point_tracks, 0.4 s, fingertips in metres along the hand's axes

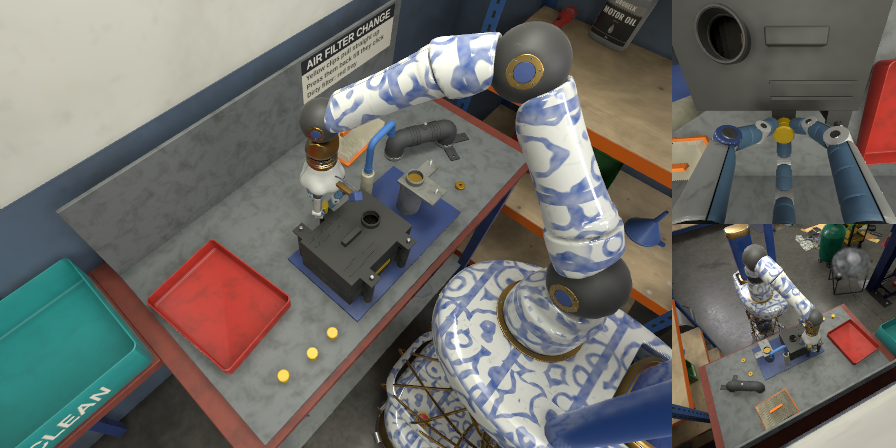R -28 -42 917, -1 53 85, -96 24 -16, 15, tips 0 -16 147, 13 8 147, -13 8 146. Base. Camera 1725, 1 -53 -85
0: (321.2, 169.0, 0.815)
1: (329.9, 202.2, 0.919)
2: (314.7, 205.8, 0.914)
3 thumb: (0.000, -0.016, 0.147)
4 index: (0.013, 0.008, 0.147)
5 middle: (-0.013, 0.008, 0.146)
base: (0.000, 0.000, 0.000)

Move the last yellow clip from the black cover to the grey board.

0: (320.9, 161.4, 0.797)
1: (326.4, 196.9, 0.900)
2: (317.5, 199.0, 0.897)
3 thumb: (0.000, -0.006, 0.142)
4 index: (-0.001, -0.001, 0.139)
5 middle: (-0.001, 0.001, 0.139)
